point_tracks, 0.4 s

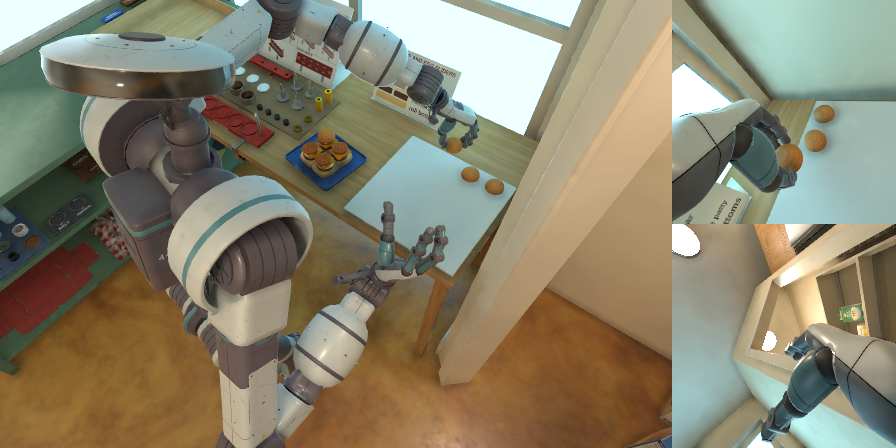R 148 -6 895, 11 -92 -37, 50 37 -78, 119, tips 21 -14 152, 30 130 154, 6 130 154. L 376 -259 1396, 5 56 83, -99 14 -3, 43, tips 21 -26 153, 34 -89 155, 9 -89 155. Base. Camera 1998, -5 -55 -83
0: (398.3, 272.4, 0.939)
1: (387.7, 208.3, 0.949)
2: (431.3, 233.7, 0.841)
3: (0.021, -0.014, 0.152)
4: (0.030, 0.130, 0.154)
5: (0.006, 0.130, 0.154)
10: (460.8, 112.0, 1.297)
11: (444.1, 142.4, 1.395)
12: (463.6, 139.6, 1.397)
13: (0.021, -0.026, 0.153)
14: (0.034, -0.089, 0.155)
15: (0.009, -0.089, 0.155)
base: (0.000, 0.000, 0.000)

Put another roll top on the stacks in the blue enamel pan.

0: (398.1, 272.3, 0.939)
1: (387.4, 208.3, 0.949)
2: (431.0, 233.5, 0.841)
5: (0.006, 0.130, 0.155)
10: (427.5, 108.1, 1.300)
11: (412.9, 136.0, 1.405)
12: (432.3, 138.7, 1.395)
